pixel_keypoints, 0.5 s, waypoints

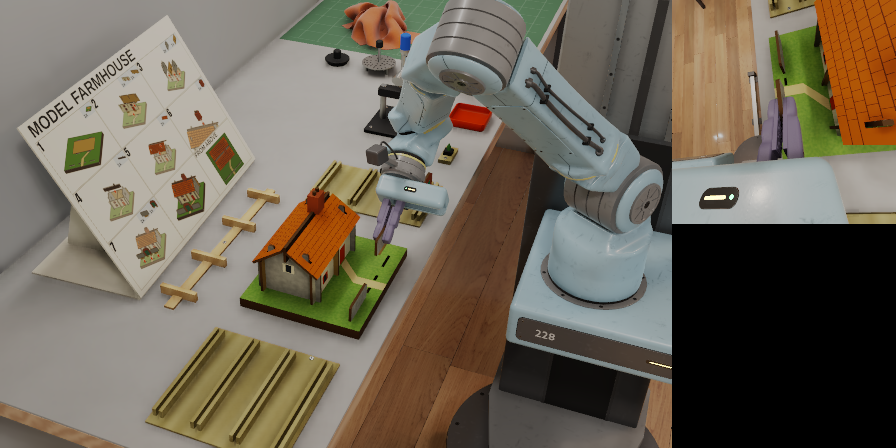R 70 14 1281, -32 90 -28, -92 -23 31, 3. Base. Camera 838, 0 -81 -58

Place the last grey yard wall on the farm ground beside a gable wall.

R571421522554526524543523523 B500500500
